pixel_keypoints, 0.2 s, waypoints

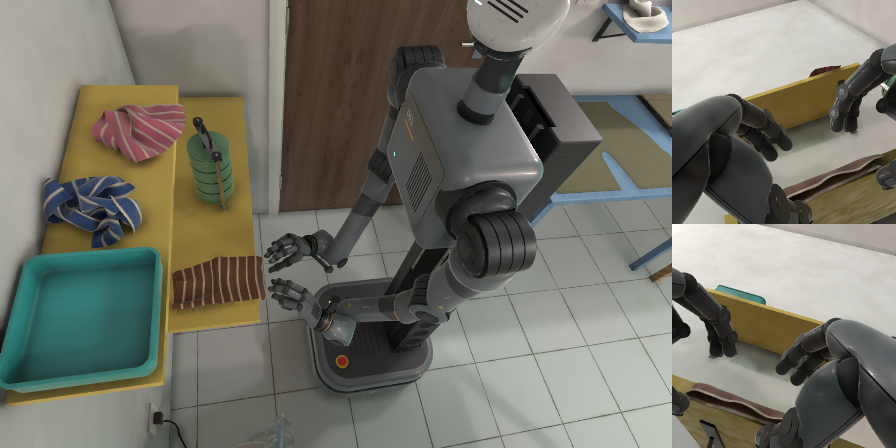R -177 109 1152, -79 48 -38, 7 -55 -83, 53, tips 17 12 124, 27 82 125, 6 82 124, -13 40 67. L -161 182 1107, -96 -27 10, -7 55 83, 54, tips 17 -12 124, 27 -82 125, 6 -82 125, -13 -40 67. Base. Camera 1026, 14 -56 -82

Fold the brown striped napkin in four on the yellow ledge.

R470525500436568508434543489t500486500i501514500m500514500r500500501 L481618501439609508438586489t500514500i501487500m500487500r500500501 B500500500
